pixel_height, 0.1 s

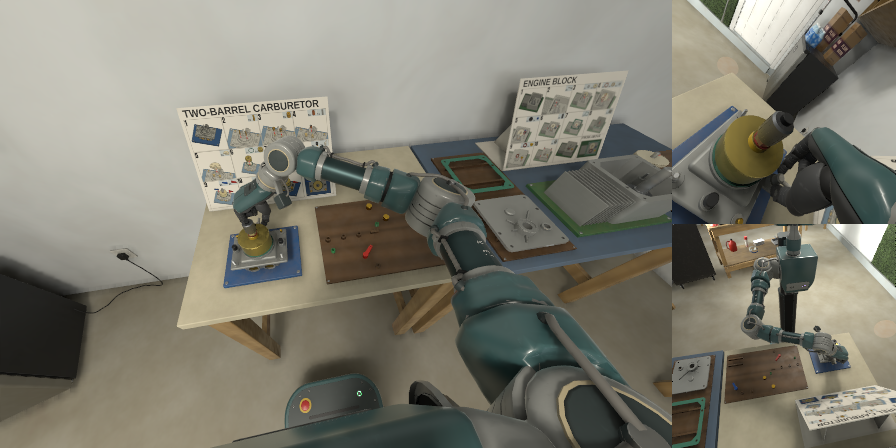R -211 475 372, -4 100 5, -98 -3 -22, 5, tips 15 32 125, 16 61 126, 7 45 65, -10 41 58, -21 41 52. Base. Head -10 52. Camera 548, 0 79 61, 100 0 0

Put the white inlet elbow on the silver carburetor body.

R257222073500500500506t500497500i499505500m500501503r500499502l500499502 B500500500
